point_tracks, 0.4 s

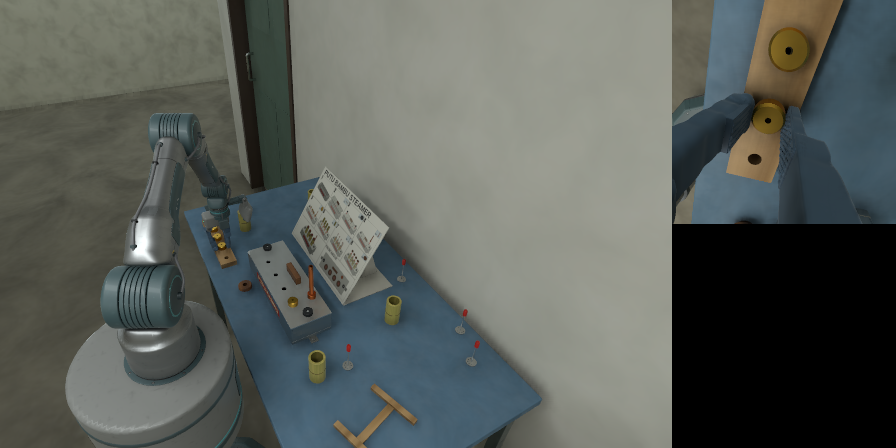R -405 74 1529, -1 80 60, 88 -28 39, 30. Base. Camera 1009, 1 -80 -60
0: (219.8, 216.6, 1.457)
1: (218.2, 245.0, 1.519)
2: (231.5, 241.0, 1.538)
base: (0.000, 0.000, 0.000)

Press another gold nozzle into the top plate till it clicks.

0: (219.3, 214.6, 1.452)
1: (221.8, 242.0, 1.520)
2: (227.2, 240.4, 1.527)
